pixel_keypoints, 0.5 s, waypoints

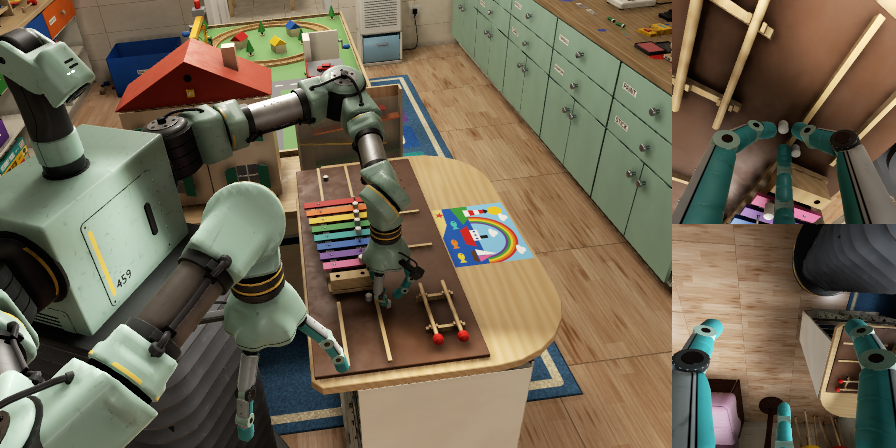R -74 188 712, 7 81 59, 35 -57 74, 142, tips 0 -82 147, 71 41 147, -71 41 147. L 106 144 1180, 7 81 59, -41 56 -72, 22, tips 0 19 146, 16 -9 146, -16 -9 146. Base. Camera 863, -7 -81 -59

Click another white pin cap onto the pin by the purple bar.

R426619500410803500466654500 L549547510547622510554602510t500499500i500500500m500500500 B500500500
